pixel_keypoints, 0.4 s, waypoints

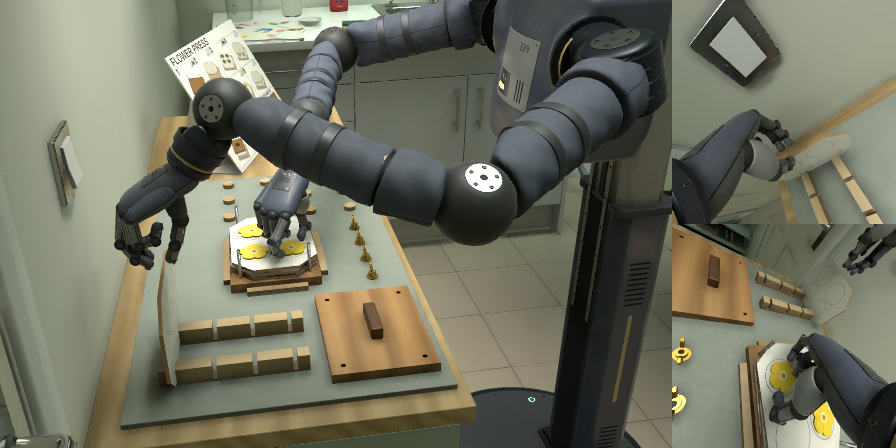R -76 43 1208, 3 89 46, -46 42 -78, 34, tips 15 13 110, 15 80 110, 6 43 72, -10 41 63, -22 39 58. L -231 41 929, 3 89 46, 99 -10 12, 14, tips 15 -33 124, 24 -62 125, 6 -61 125, -10 -40 66, -21 -39 60. Base. Camera 635, -3 -89 -46

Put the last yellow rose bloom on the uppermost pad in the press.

R470356591484441583464454592t500500500i500500500m500500502r500500503l500500502 L309419500339543500309547500t500500500i500500500m500500500r500500500l500500499 B500500500
